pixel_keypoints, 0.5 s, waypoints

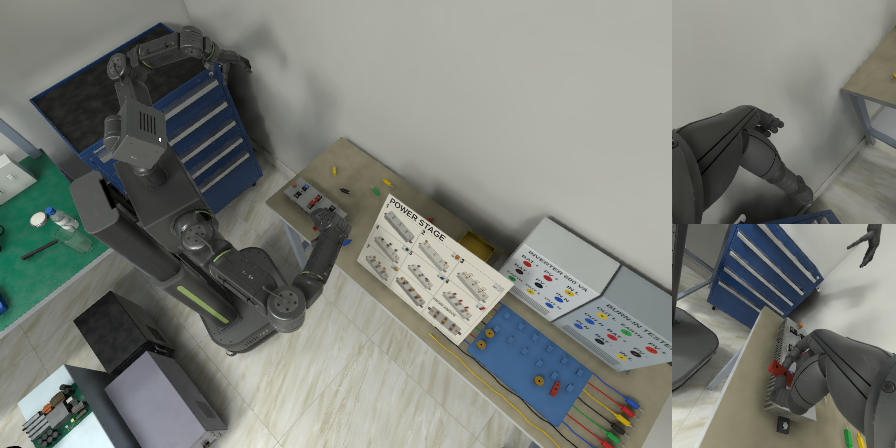R -60 10 1277, 1 40 92, -55 -77 34, 4, tips 15 27 90, 15 49 91, 6 38 53, -9 36 47, -19 35 42. L -354 -530 1329, 6 47 88, -83 52 -22, 81, tips 13 10 103, 18 -89 104, 3 -90 105, -11 -90 102, -24 -88 86. Base. Camera 1211, -7 -47 -88

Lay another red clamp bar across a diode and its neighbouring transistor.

R464427563468454560465451556t501505498i500495498m500500501r500500500l501499501 L391235501389288501413270501 B500501500
